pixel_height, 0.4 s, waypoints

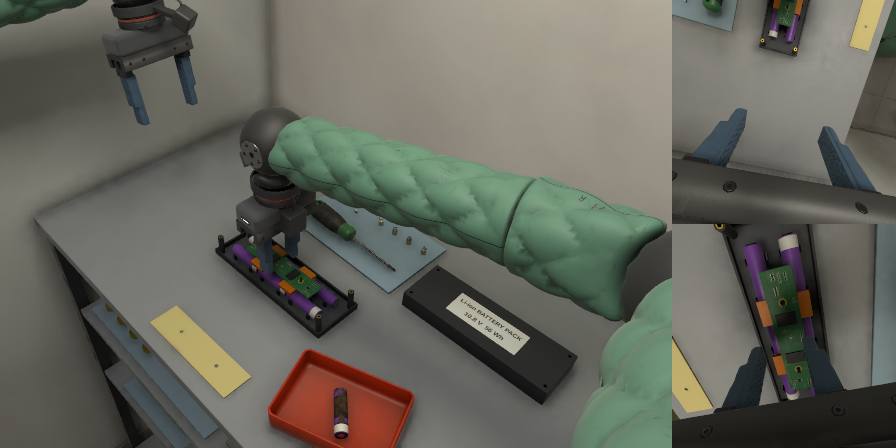R -63 638 633, 0 100 0, 70 0 71, 39. L -237 470 778, 15 98 -14, -69 0 -72, 74. Base. Camera 698, 2 67 74, 100 -4 0

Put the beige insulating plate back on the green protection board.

R197320056500499500520 L165105228500500500500 B500500500
